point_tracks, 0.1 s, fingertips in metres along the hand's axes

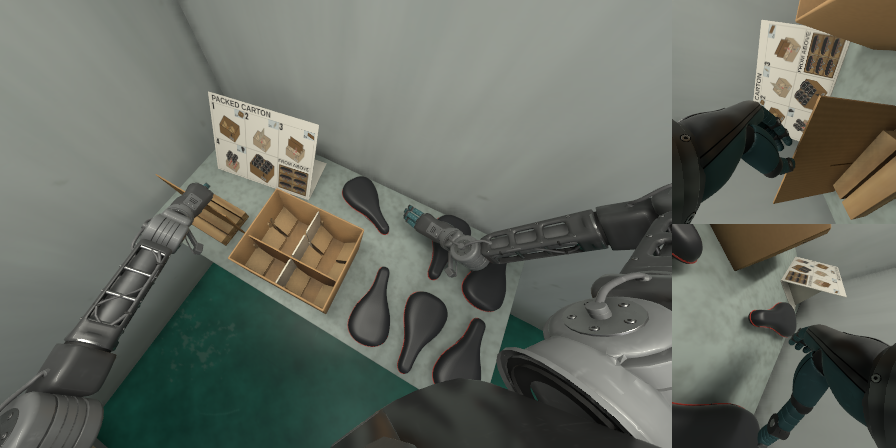R 304 -2 837, 31 -21 93, -87 -46 19, 96, tips 15 -26 115, 21 120 115, 4 120 117, -13 121 113. L -421 -77 761, -52 -13 84, -56 80 -22, 19, tips 15 -30 124, 24 -64 126, 6 -64 125, -10 -40 66. Base. Head -30 68. Camera 896, 0 -38 -93
0: (426.6, 231.0, 0.725)
1: (441.7, 230.6, 0.826)
2: (409.5, 214.7, 0.848)
3 thumb: (0.015, -0.026, 0.115)
4 index: (0.021, 0.120, 0.115)
5 middle: (0.004, 0.120, 0.117)
6 ring: (-0.013, 0.121, 0.113)
10: (200.0, 200.0, 0.660)
11: (193.0, 202.9, 0.756)
12: (201.7, 193.0, 0.765)
13 thumb: (0.015, -0.030, 0.124)
14 index: (0.024, -0.064, 0.126)
15 middle: (0.006, -0.064, 0.125)
16 ring: (-0.010, -0.040, 0.066)
base: (0.000, 0.000, 0.000)
head: (-0.528, 1.186)

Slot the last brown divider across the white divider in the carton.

0: (426.8, 231.0, 0.725)
1: (441.9, 230.6, 0.826)
2: (409.7, 214.7, 0.847)
3 thumb: (0.016, -0.027, 0.115)
4 index: (0.021, 0.120, 0.116)
5 middle: (0.004, 0.121, 0.117)
10: (200.6, 201.3, 0.677)
11: (193.9, 203.9, 0.774)
12: (202.3, 194.1, 0.782)
15 middle: (0.006, -0.064, 0.126)
16 ring: (-0.010, -0.040, 0.065)
head: (-0.531, 1.186)
